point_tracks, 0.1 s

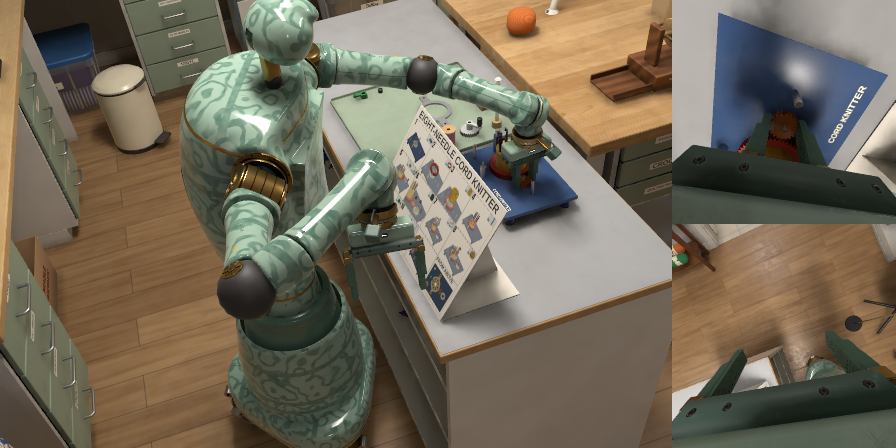R 93 113 1279, 16 94 31, -98 17 -3, 110. L 467 -110 1790, 13 72 68, -92 34 -18, 34. Base. Camera 1241, -12 -73 -68
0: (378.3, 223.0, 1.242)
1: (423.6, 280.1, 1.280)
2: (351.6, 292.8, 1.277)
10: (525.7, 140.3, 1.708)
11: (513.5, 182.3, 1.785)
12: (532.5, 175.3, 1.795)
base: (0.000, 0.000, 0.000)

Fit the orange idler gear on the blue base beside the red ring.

0: (378.4, 222.8, 1.242)
1: (423.7, 279.9, 1.280)
2: (351.7, 292.7, 1.277)
10: (525.9, 140.5, 1.708)
11: (511.9, 183.2, 1.784)
12: (534.4, 174.8, 1.796)
